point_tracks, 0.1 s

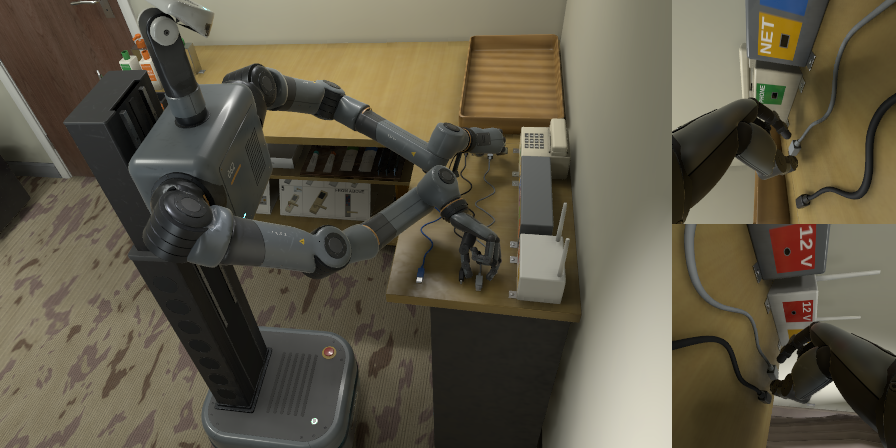R 321 109 1229, -8 100 -2, 88 6 -46, 15, tips 17 24 124, 25 68 125, 6 44 75, -13 40 67. L 428 -204 1526, 27 2 96, -95 13 27, 15, tips 17 -24 124, 25 -68 125, 6 -44 75, -13 -40 66. Base. Camera 1002, -14 -71 -70
0: (482.0, 218.3, 1.231)
1: (470.4, 271.0, 1.238)
2: (486.2, 272.6, 1.221)
3: (0.017, 0.024, 0.124)
4: (0.025, 0.068, 0.125)
5: (0.006, 0.044, 0.075)
6: (-0.013, 0.040, 0.067)
10: (488.9, 142.7, 1.410)
11: (482.6, 150.8, 1.531)
12: (495.8, 148.7, 1.521)
13: (0.017, -0.024, 0.124)
14: (0.025, -0.068, 0.125)
15: (0.006, -0.044, 0.075)
16: (-0.013, -0.040, 0.066)
base: (0.000, 0.000, 0.000)

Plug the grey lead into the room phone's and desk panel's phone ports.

0: (481.9, 220.7, 1.235)
1: (470.2, 273.2, 1.241)
2: (485.9, 274.8, 1.225)
5: (0.006, 0.044, 0.076)
10: (488.6, 144.6, 1.415)
11: (482.4, 152.4, 1.535)
12: (495.6, 150.3, 1.526)
14: (0.026, -0.068, 0.125)
16: (-0.013, -0.040, 0.067)
